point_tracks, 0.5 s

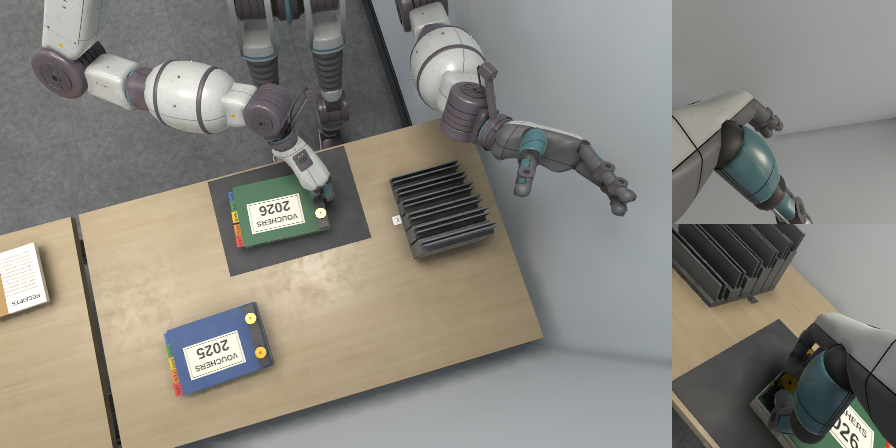R -55 -100 1183, -1 23 97, 58 80 -18, 14, tips 25 35 133, 27 81 134, 9 56 81. L 335 -45 687, -6 70 -71, -100 -10 -1, 119, tips 21 14 152, 30 -130 154, 6 -130 154. Base. Camera 1189, 1 -19 -98
0: (310.4, 165.2, 1.067)
1: (308.5, 176.9, 1.186)
2: (316.3, 187.6, 1.180)
3: (0.025, 0.035, 0.133)
4: (0.027, 0.081, 0.134)
5: (0.009, 0.056, 0.081)
10: (550.0, 141.4, 0.772)
11: (522.6, 186.1, 0.686)
12: (619.7, 195.8, 0.688)
13: (0.021, 0.014, 0.152)
14: (0.030, -0.130, 0.154)
15: (0.006, -0.130, 0.154)
base: (0.000, 0.000, 0.000)

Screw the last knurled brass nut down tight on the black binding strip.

0: (309.4, 167.0, 1.067)
1: (306.2, 181.5, 1.185)
2: (320.0, 182.7, 1.184)
3: (0.024, 0.034, 0.133)
4: (0.026, 0.082, 0.135)
5: (0.009, 0.055, 0.093)
10: (549.9, 141.8, 0.773)
11: (522.4, 186.6, 0.687)
12: (619.4, 196.4, 0.689)
13: (0.021, 0.013, 0.152)
